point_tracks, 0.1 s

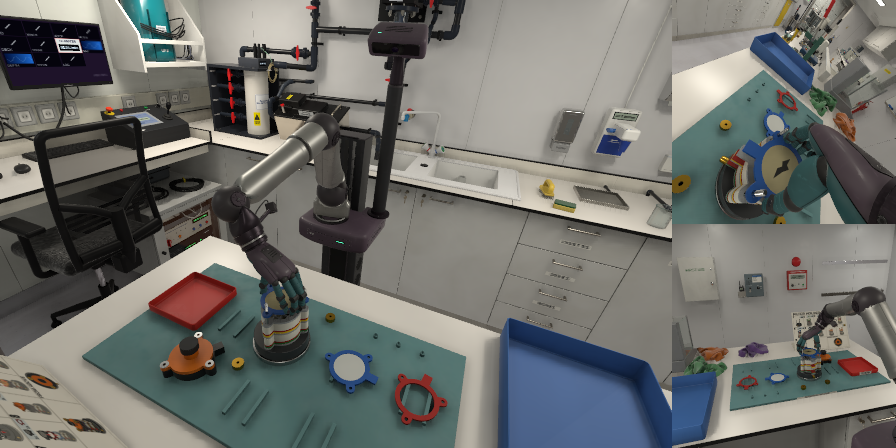R -125 166 742, -7 89 45, 89 26 -36, 84, tips 15 -1 125, 21 98 126, 4 98 125, -12 94 122, -27 91 108. Base. Camera 661, 6 -88 -47
0: (279.9, 251.1, 0.688)
1: (261.3, 288.3, 0.761)
2: (299.5, 303.9, 0.723)
3: (0.015, -0.001, 0.125)
4: (0.021, 0.098, 0.126)
5: (0.004, 0.098, 0.125)
6: (-0.012, 0.094, 0.122)
7: (-0.027, 0.091, 0.108)
base: (0.000, 0.000, 0.000)

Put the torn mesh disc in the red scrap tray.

0: (279.5, 240.6, 0.676)
1: (263.2, 280.5, 0.746)
2: (296.7, 293.7, 0.713)
3: (0.015, 0.028, 0.125)
4: (0.020, 0.083, 0.128)
5: (0.004, 0.087, 0.125)
7: (-0.028, 0.094, 0.107)
